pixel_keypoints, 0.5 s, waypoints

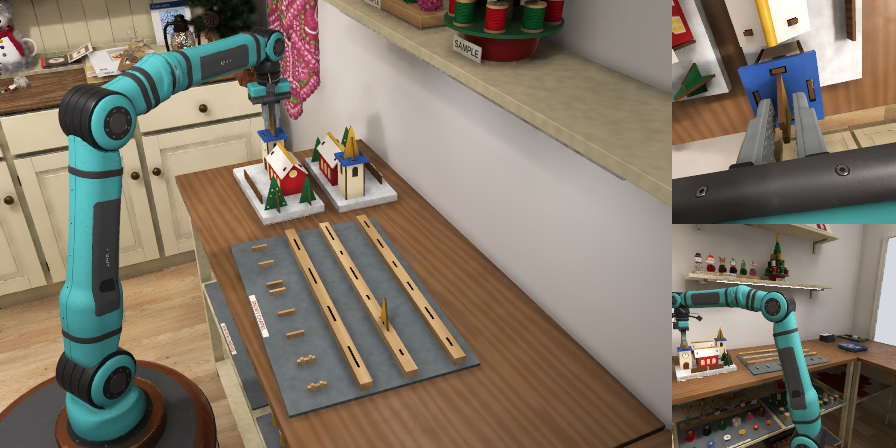R -181 -283 1784, 2 84 54, -92 23 -32, 18. Base. Camera 893, -2 -84 -54

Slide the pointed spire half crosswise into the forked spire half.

R431271490441332490428336490 B500500500
